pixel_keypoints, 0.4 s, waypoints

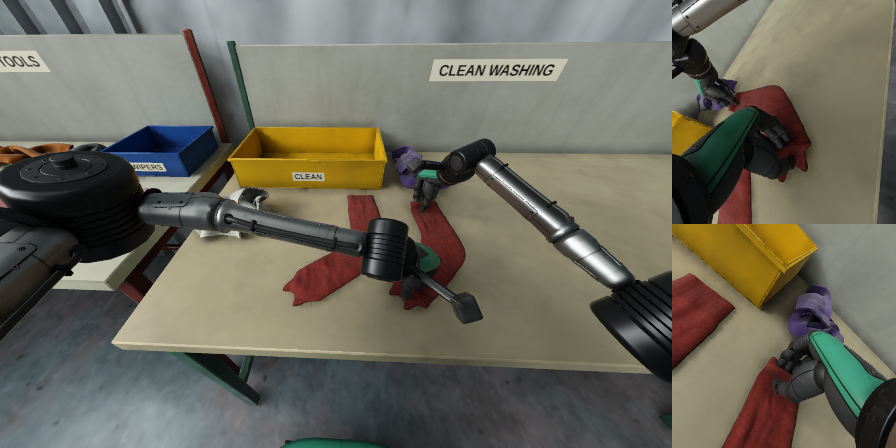R 245 -60 648, 0 73 68, -6 -68 73, 20, tips 15 28 125, 21 62 125, 4 63 125, -12 62 122, -28 64 109. L 154 128 446, 4 72 69, -74 49 -46, 20, tips 15 -28 124, 21 -64 125, 4 -61 126, -13 -60 122, -28 -62 109. Base. Head 3 32. Camera 1236, -1 -73 -68

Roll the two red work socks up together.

R595415500584474508582467490t500509500i500492500m500492500r500492500l500492500 L591536512573599518580587502t500492500i500507500m500510500r500509500l500506500 B500500500
